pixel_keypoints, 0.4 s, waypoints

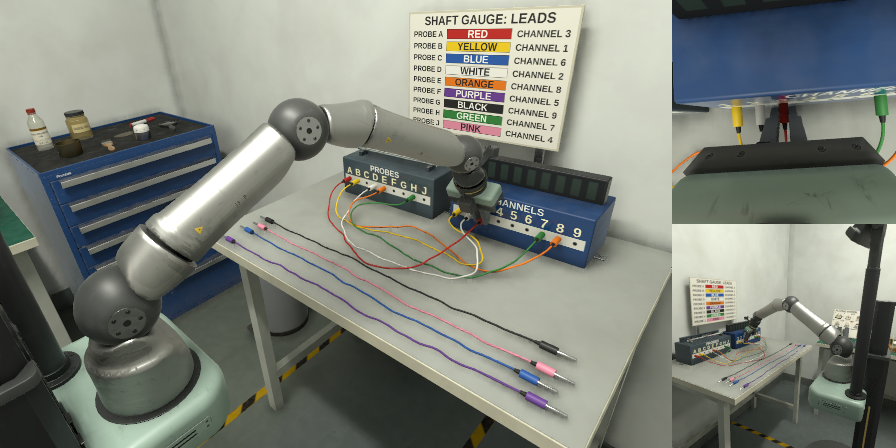R 350 -15 1017, 41 57 71, 71 28 -64, 13. Base. Camera 557, -7 -88 -47

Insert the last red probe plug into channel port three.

R634443498634486503653494494 B500500500
